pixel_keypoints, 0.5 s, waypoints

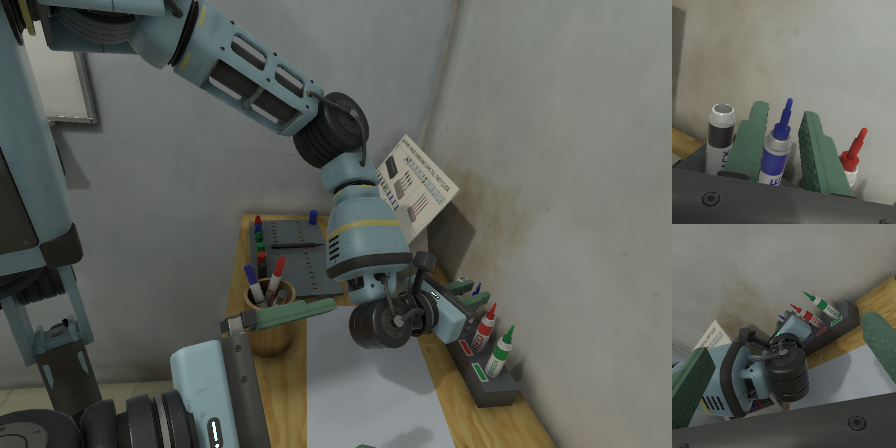R 2 130 299, 83 -9 55, 27 93 -26, 110. L 241 119 618, 85 -12 51, 50 47 -73, 24. Base. Camera 503, 11 -87 -49

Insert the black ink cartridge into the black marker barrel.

R351818500 L568601475629601484610577485 B500500500
